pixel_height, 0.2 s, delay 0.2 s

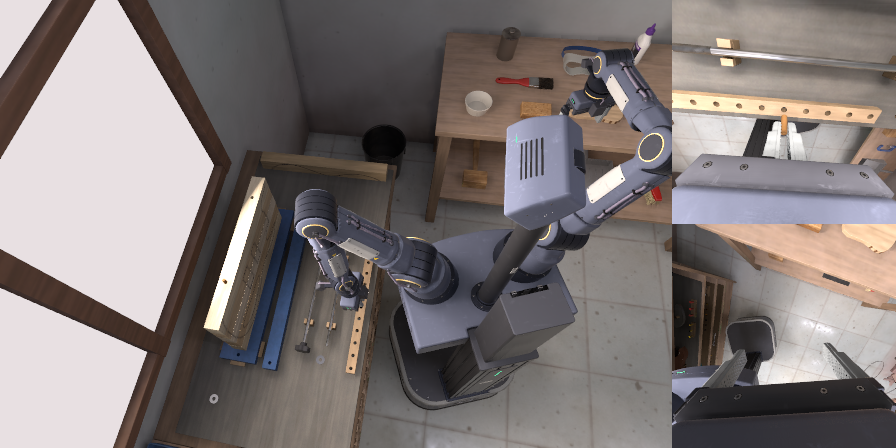R 601 1117 861, 0 100 0, 98 0 20, 110. L -55 1431 442, 21 98 -4, 19 0 98, 8. Base. Camera 1517, -8 89 45, 100 9 0

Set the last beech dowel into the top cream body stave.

R578121400 L356297096500500500492 B500500500
